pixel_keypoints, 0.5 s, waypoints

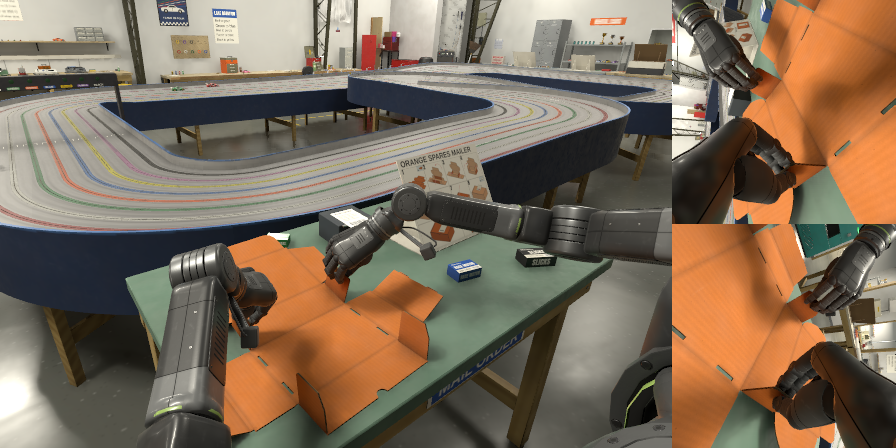R 13 115 873, -28 61 74, -81 26 -53, 0, tips 14 40 124, 20 52 124, 4 53 125, -13 54 123, -28 50 109. L -165 176 735, -37 64 67, -72 26 -64, 0, tips 15 -40 124, 22 -51 125, 5 -53 125, -13 -53 123, -27 -49 109. Base. Camera 534, 1 -91 -42

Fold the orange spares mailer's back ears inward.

R540559469516584483508589483t505535480i500485493m501489494r501491495l501501500 L441627462411657480420650480t505463480i497519490m500508495r501508497l500499500 B500500500
